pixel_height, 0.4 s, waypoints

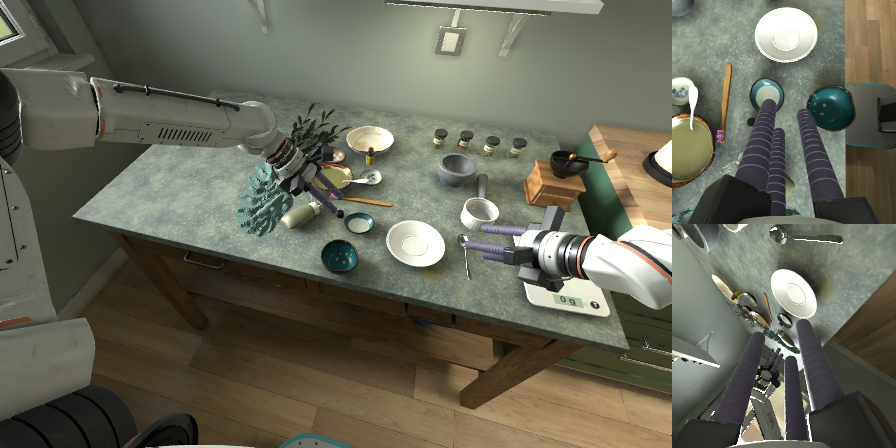R 287 480 365, -41 65 64, 50 75 -43, 45. L -8 528 525, 64 76 -11, -1 -13 -99, 31. Camera 650, 0 76 65, 100 0 0

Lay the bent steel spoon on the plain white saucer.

R481242170500500500500 L345175135532545507503
